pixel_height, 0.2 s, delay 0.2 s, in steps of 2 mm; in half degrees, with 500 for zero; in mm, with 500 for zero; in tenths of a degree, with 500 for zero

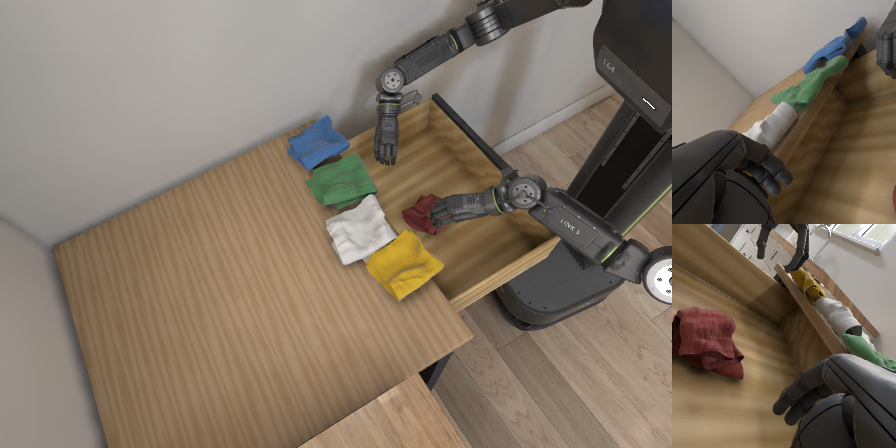R 64 1042 785, -2 97 -24, -9 -24 -97, 29, tips 13 19 105, 18 60 106, 3 60 105, -10 61 102, -23 62 92. L 179 966 541, -31 95 2, 95 31 -8, 43, tips 13 -11 104, 18 -67 106, 3 -67 105, -11 -68 102, -23 -69 92. Base. Camera 1802, -8 87 48, 100 9 0

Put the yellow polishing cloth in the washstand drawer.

R390156380500500500499t500500500i500500500l500500500 L446219420501492504501t499500500i500500500m500501500r500500500l500499500
